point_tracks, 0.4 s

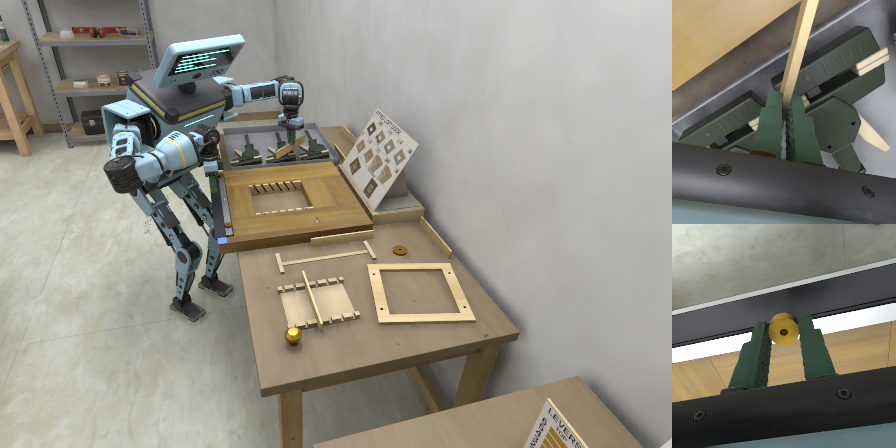R -467 -139 1654, -4 84 54, -28 -53 80, 25. L -206 -379 2005, -4 84 54, -88 -29 38, 6. Base. Camera 1712, 4 -84 -54
0: (208.8, 157.6, 1.589)
1: (212.9, 189.4, 1.636)
2: (212.3, 183.9, 1.672)
10: (289.9, 115.7, 1.941)
11: (288.0, 140.4, 2.010)
12: (292.7, 141.6, 2.000)
base: (0.000, 0.000, 0.000)

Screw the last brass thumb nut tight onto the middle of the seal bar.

0: (216.9, 160.2, 1.605)
1: (220.5, 190.0, 1.662)
2: (220.1, 187.6, 1.678)
10: (289.9, 115.7, 1.940)
11: (288.5, 140.5, 2.009)
12: (292.2, 141.4, 2.001)
